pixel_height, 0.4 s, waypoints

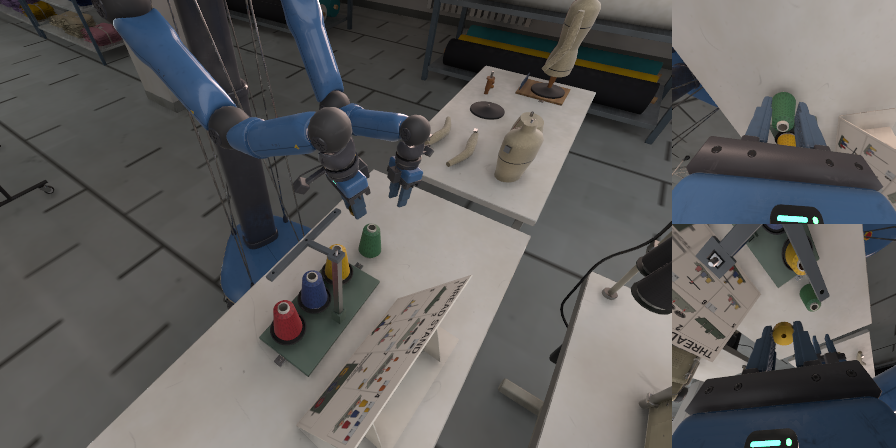R 36 540 547, 23 96 13, -51 0 86, 27. L 175 701 749, -8 100 -4, 47 0 -88, 34. Base. Camera 884, -1 74 68, 100 1 0

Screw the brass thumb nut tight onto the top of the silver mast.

R354226338482473524489 L397197183500500500500 B500500500
